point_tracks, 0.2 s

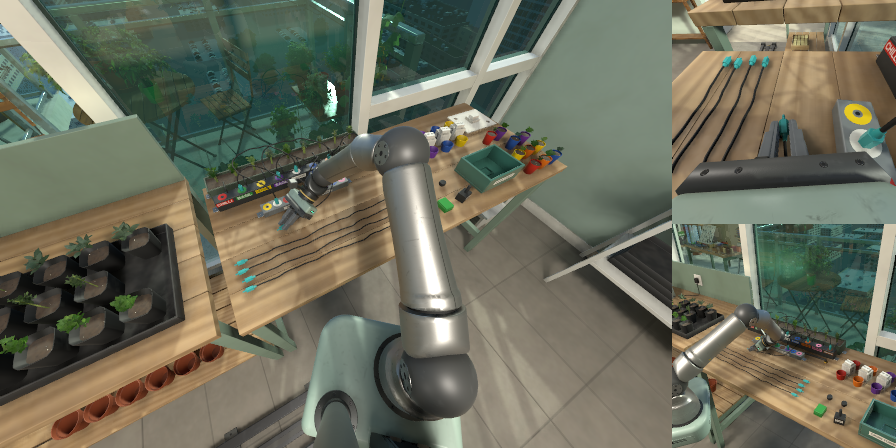R -181 2 785, -64 74 19, -62 -65 44, 13. Base. Head 11 56. Camera 667, 0 -56 -83
0: (304.4, 197.4, 0.761)
1: (285.8, 226.7, 0.777)
2: (280.9, 220.5, 0.792)
base: (0.000, 0.000, 0.000)
head: (0.200, 0.977)

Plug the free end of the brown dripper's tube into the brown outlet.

0: (302.7, 193.0, 0.746)
1: (283.6, 222.3, 0.766)
2: (280.5, 218.5, 0.774)
head: (0.203, 0.976)
